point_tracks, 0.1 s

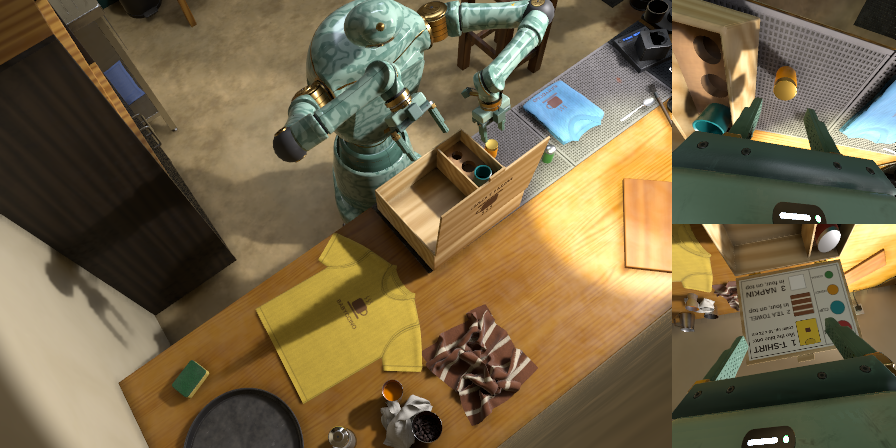R 241 -214 1470, 60 75 29, 73 -66 19, 109. L 493 -289 1765, 27 57 78, 80 -58 15, 59. Base. Camera 1650, -15 -43 -89
0: (401.3, 104.4, 1.436)
1: (409.8, 157.0, 1.458)
2: (444.1, 126.2, 1.483)
10: (489.6, 103.3, 1.672)
11: (501.3, 124.3, 1.771)
12: (482.1, 138.3, 1.759)
base: (0.000, 0.000, 0.000)

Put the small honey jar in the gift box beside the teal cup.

0: (401.4, 104.4, 1.436)
1: (409.9, 157.0, 1.458)
2: (444.2, 126.2, 1.483)
10: (488.5, 111.4, 1.706)
11: (500.0, 131.5, 1.805)
12: (481.2, 145.3, 1.793)
